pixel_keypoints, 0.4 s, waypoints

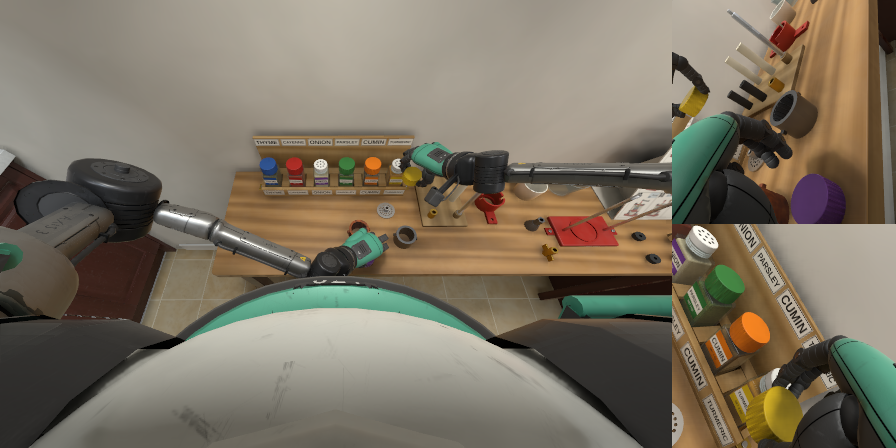R 209 -134 613, 0 19 98, -56 -81 16, 40, tips 14 18 124, 24 73 125, 6 74 125, -10 43 56, -22 42 51. L 86 79 609, 10 17 98, -84 55 -1, 61, tips 15 -9 125, 24 -85 126, 6 -85 126, -10 -40 66, -21 -39 59. Base. Head 0 63. Camera 1433, 0 -44 -90

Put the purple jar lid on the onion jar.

R593393500580435502569416498t503529493i498485497m500486496r500500500l500500500 L530547558515560548541536547t500500500i500500500m500500500r500500500l500500500 B500500500
